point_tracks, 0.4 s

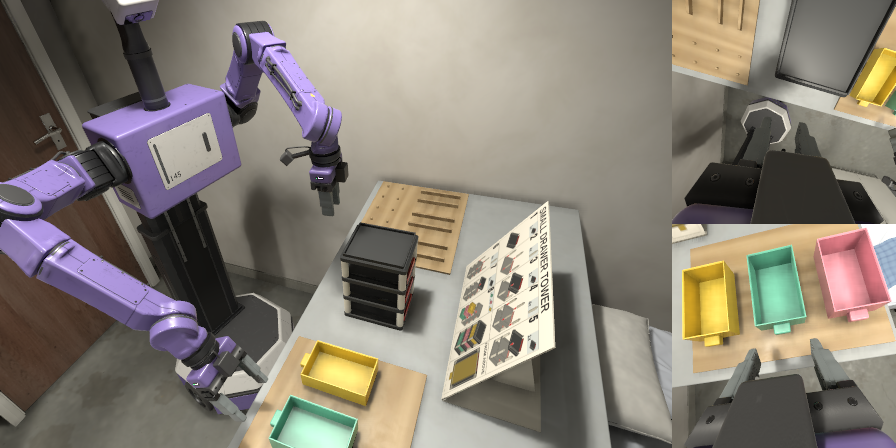R -171 339 768, 58 75 33, -37 60 -71, 72. L -12 -46 936, 8 77 63, -28 63 -72, 36. Base. Camera 821, -7 -78 -62
0: (206.6, 356.3, 0.729)
1: (260.0, 374.6, 0.801)
2: (235.4, 417.2, 0.736)
10: (324.9, 160.6, 0.860)
11: (326.4, 211.1, 0.916)
12: (333.3, 197.3, 0.956)
base: (0.000, 0.000, 0.000)

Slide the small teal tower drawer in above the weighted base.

0: (222.3, 370.5, 0.743)
1: (273.5, 387.2, 0.815)
2: (250.6, 430.0, 0.750)
base: (0.000, 0.000, -0.001)
